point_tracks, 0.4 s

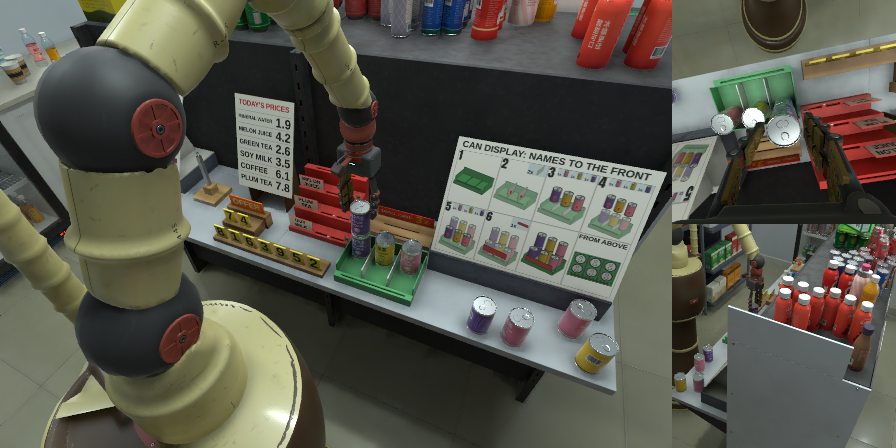R 63 -44 968, 7 72 69, -82 -35 44, 64. Base. Camera 1702, -6 -72 -69
0: (358.1, 167.9, 0.885)
1: (373.4, 211.5, 0.950)
2: (345.7, 200.7, 0.987)
base: (0.000, 0.000, 0.000)

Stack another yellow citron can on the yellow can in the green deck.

0: (363.2, 157.0, 0.853)
1: (379.1, 202.5, 0.919)
2: (349.5, 192.5, 0.954)
